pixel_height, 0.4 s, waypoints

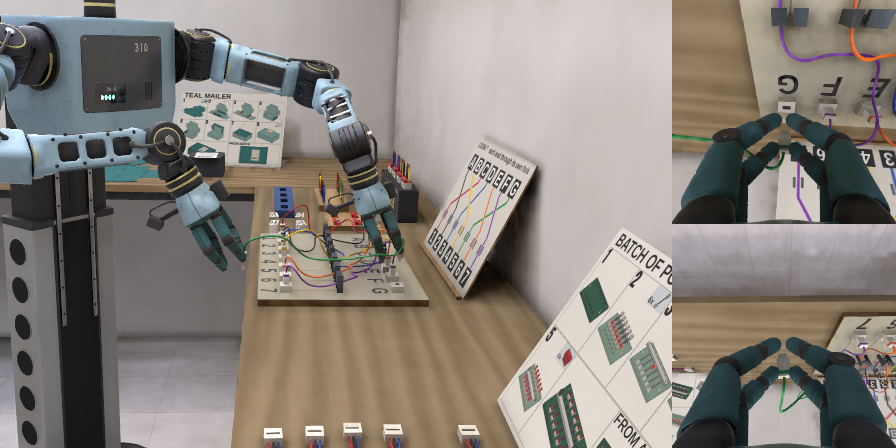R -168 375 1284, 51 86 4, -8 0 100, 4, tips 18 -10 131, 19 10 131, -19 13 132, -19 -13 132. L 116 406 1481, 38 93 -2, -8 6 99, 4, tips 18 10 131, 19 -10 131, -19 -13 132, -19 13 132. Base. Camera 509, 1 24 97, 100 -3 0

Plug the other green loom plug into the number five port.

R229255134500500500499t500501500i500499500m500463475r500537475 L387266065500500500499t500500499i500500500m500537475r500463475 B500500500
